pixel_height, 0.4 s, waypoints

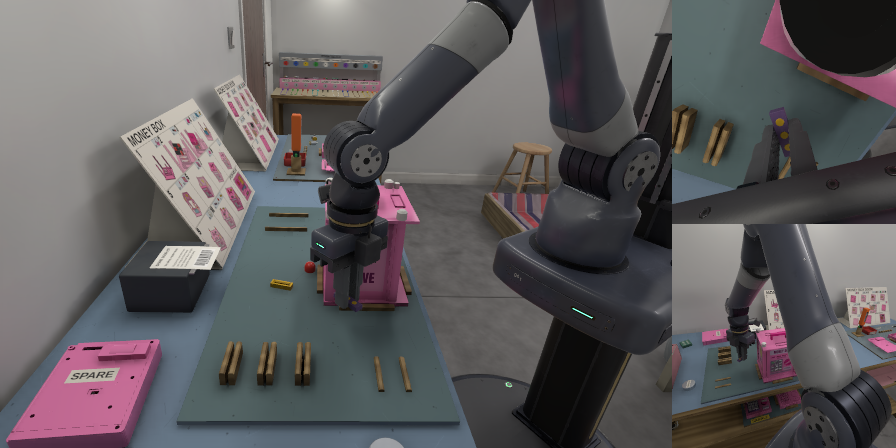R 31 365 505, 0 100 0, 73 0 68, 13. Base. Camera 443, 2 44 90, 100 -4 0

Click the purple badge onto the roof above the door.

R358219196500511500494 B500500500
